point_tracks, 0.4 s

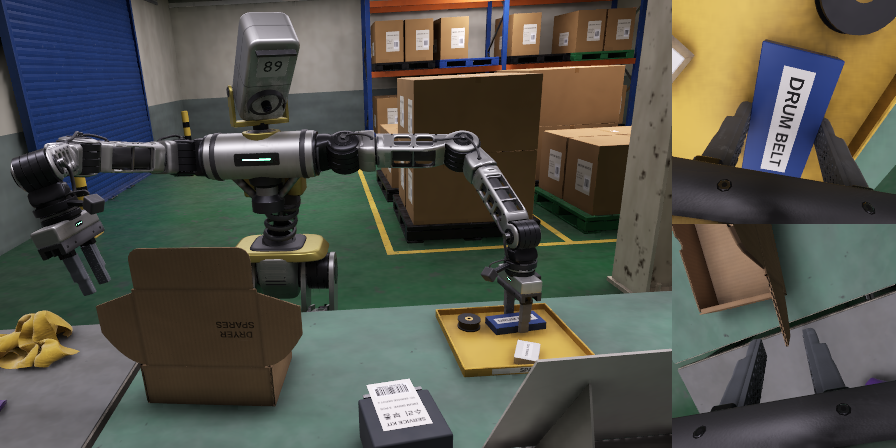R -423 102 850, 31 91 28, -11 33 -94, 35. L 414 221 1113, 5 95 31, -15 -30 94, 56. Base. Camera 587, -5 -95 -30
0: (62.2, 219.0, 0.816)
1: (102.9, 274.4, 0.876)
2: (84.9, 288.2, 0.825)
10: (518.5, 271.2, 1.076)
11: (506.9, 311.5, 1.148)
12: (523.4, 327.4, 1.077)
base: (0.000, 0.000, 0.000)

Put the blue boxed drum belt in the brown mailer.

10: (506.3, 249.5, 1.047)
11: (498.0, 293.1, 1.115)
12: (508.4, 306.4, 1.052)
